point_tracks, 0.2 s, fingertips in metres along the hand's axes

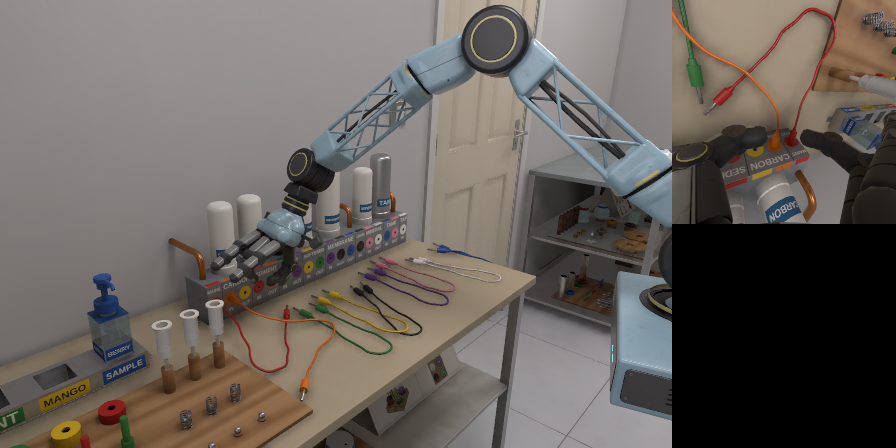R -169 133 1161, -41 91 3, -51 -20 -84, 40, tips 0 -33 158, 30 125 157, 0 30 160, -30 124 157. Base. Camera 1415, 0 -95 -33
0: (281.8, 233.3, 1.157)
1: (268.5, 283.0, 1.186)
2: (251.8, 280.3, 1.136)
3 thumb: (0.000, -0.033, 0.158)
4 index: (0.030, 0.125, 0.157)
5 middle: (0.000, 0.030, 0.160)
6 ring: (-0.030, 0.124, 0.157)
base: (0.000, 0.000, 0.000)

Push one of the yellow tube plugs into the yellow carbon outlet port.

0: (287.0, 233.2, 1.176)
1: (280.9, 282.1, 1.213)
2: (271.0, 285.4, 1.156)
4 index: (0.030, 0.125, 0.156)
5 middle: (0.000, 0.031, 0.160)
6 ring: (-0.030, 0.125, 0.157)
